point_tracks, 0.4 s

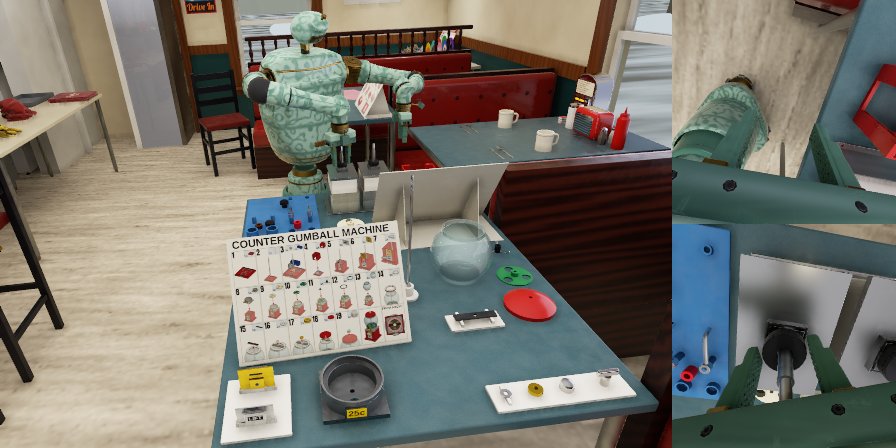R 21 -242 1759, 5 88 46, 88 -26 41, 48. L 293 -380 1994, 5 88 46, 12 46 -88, 56. Base. Camera 778, -4 -89 -46
0: (339.1, 130.5, 1.703)
1: (332.8, 162.5, 1.745)
2: (348.0, 159.0, 1.773)
10: (402.2, 109.5, 1.939)
11: (403.7, 139.3, 1.961)
12: (399.5, 134.3, 2.028)
base: (0.000, 0.000, 0.000)

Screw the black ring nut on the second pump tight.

0: (339.1, 130.5, 1.703)
1: (338.3, 162.0, 1.748)
2: (342.7, 159.5, 1.770)
